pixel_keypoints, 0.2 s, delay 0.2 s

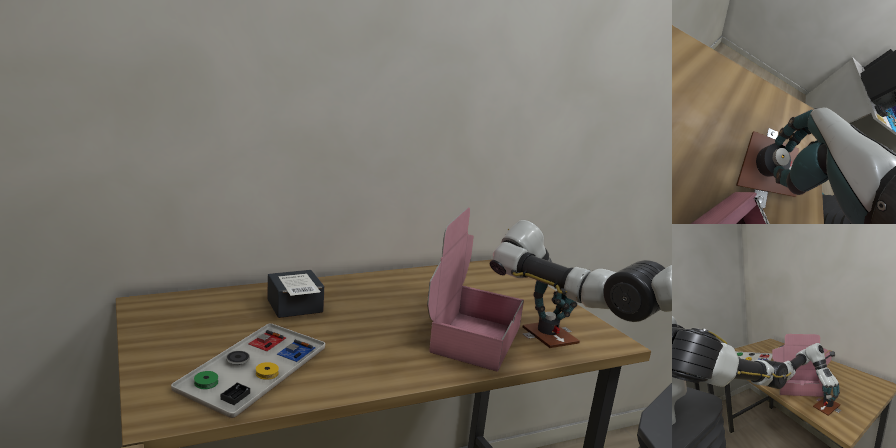R 520 216 1492, -4 95 32, 99 0 13, 27, tips 9 25 123, 25 67 125, 4 67 125, -10 42 57, -22 41 52. Base. Camera 1510, 4 -95 -32

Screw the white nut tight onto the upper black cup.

R719563499706633495718628503t506503501i499498500m503499500r500499508l501498508 B500500500
